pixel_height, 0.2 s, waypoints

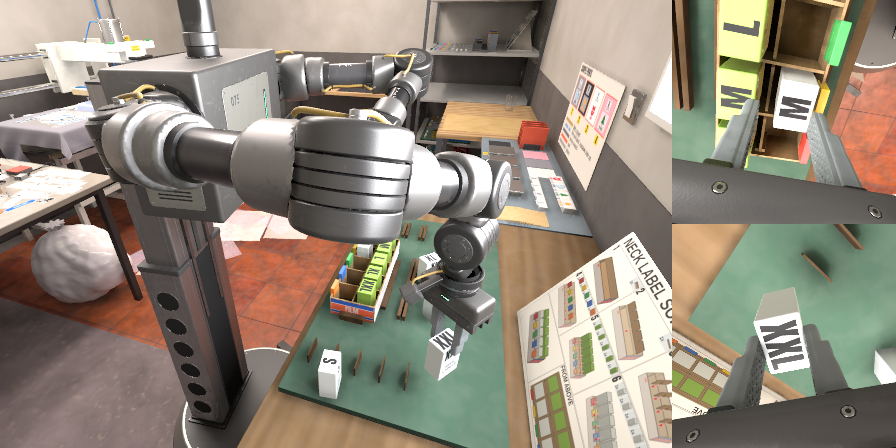R 184 489 434, 1 100 0, -56 0 83, 33. L 85 524 828, 1 100 0, -93 0 38, 42. Base. Camera 648, -1 51 86, 100 1 0

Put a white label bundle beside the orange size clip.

R392285185500635501467 L419245120500571500500 B500500500
